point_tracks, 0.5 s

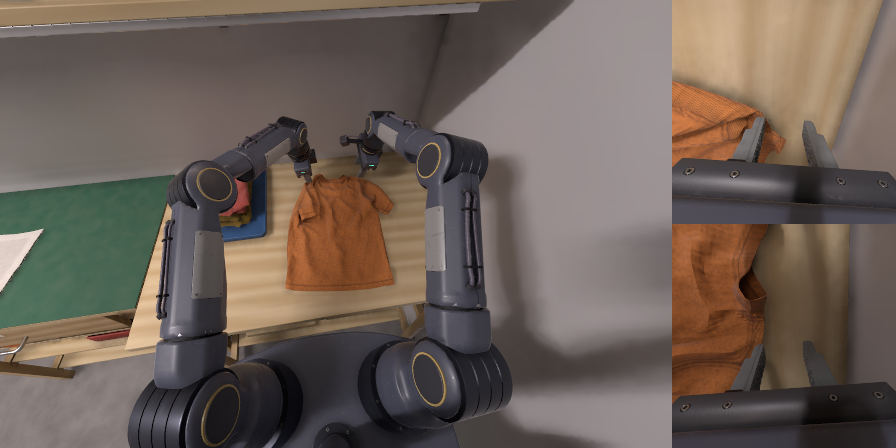R 84 -200 897, -18 33 93, -15 -94 31, 43. L -98 -178 881, 10 29 95, -14 -94 31, 42. Base. Head -7 54. Camera 1451, 0 -58 -81
0: (368.7, 146.4, 0.786)
1: (360.0, 174.7, 0.887)
2: (357.0, 159.4, 0.907)
10: (299.1, 152.9, 0.767)
11: (306.1, 164.3, 0.891)
12: (308.0, 180.0, 0.872)
base: (0.000, 0.000, 0.000)
head: (-0.119, 0.949)

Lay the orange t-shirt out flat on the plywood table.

0: (378.0, 134.9, 0.742)
1: (367.3, 165.1, 0.847)
2: (364.0, 147.9, 0.864)
10: (290.6, 143.2, 0.720)
11: (298.8, 154.3, 0.844)
12: (300.9, 172.0, 0.828)
